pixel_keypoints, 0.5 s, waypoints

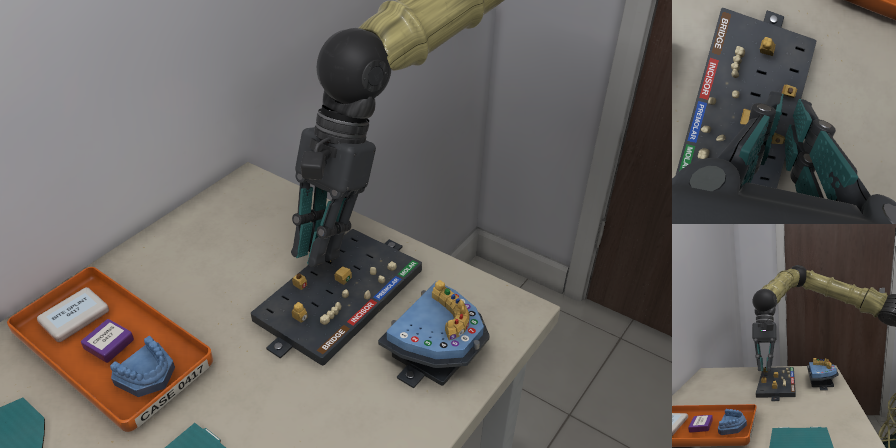R -24 27 884, -20 91 37, -76 -38 53, 15. Base. Camera 635, -6 -77 -63

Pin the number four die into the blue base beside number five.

R523353406504501419489483421 B500500500
